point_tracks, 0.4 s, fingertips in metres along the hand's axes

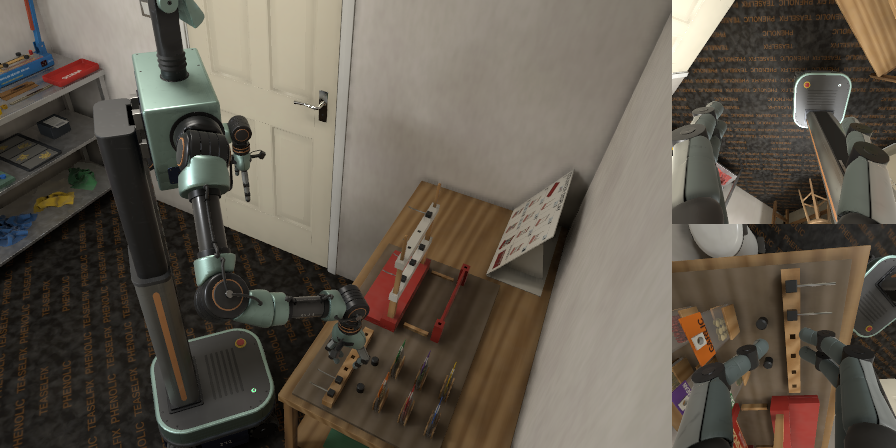R 30 365 1393, -3 74 67, -88 -33 33, 34, tips 0 -26 145, 12 25 147, -12 25 147. L -331 -143 1864, -7 72 69, 30 68 -67, 126, tips 0 75 145, 12 -74 147, -12 -74 147. Base. Camera 1329, 5 -75 -66
0: (348.2, 332.0, 1.313)
1: (355.1, 363.2, 1.384)
2: (337.4, 354.9, 1.402)
3 thumb: (0.000, -0.026, 0.145)
4 index: (0.012, 0.025, 0.147)
5 middle: (-0.012, 0.025, 0.147)
10: (240.9, 156.4, 1.781)
11: (246.7, 196.4, 1.815)
12: (239.3, 171.0, 1.913)
13 thumb: (0.000, 0.075, 0.145)
14 index: (0.012, -0.074, 0.147)
15 middle: (-0.012, -0.074, 0.147)
base: (0.000, 0.000, 0.000)

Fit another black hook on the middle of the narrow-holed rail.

0: (341.2, 340.6, 1.328)
1: (347.2, 371.0, 1.400)
2: (329.7, 362.5, 1.417)
